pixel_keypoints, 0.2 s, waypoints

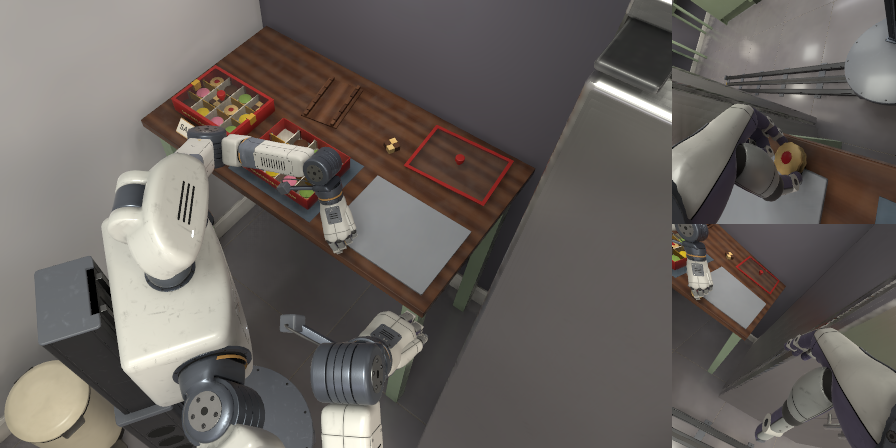R 66 201 870, 2 55 83, 58 -68 44, 96, tips 15 -12 123, 21 106 124, 4 106 125, -13 107 122, -28 104 102. L 5 40 1430, 18 38 91, -15 -90 41, 23, tips 15 -20 124, 15 -72 126, 6 -43 72, -10 -40 64, -21 -39 58. Base. Camera 1238, -1 -55 -83

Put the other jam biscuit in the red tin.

R546647500 L492495500500514498502530502t500492499i501507499m500500497r500500497l500500498 B500500500
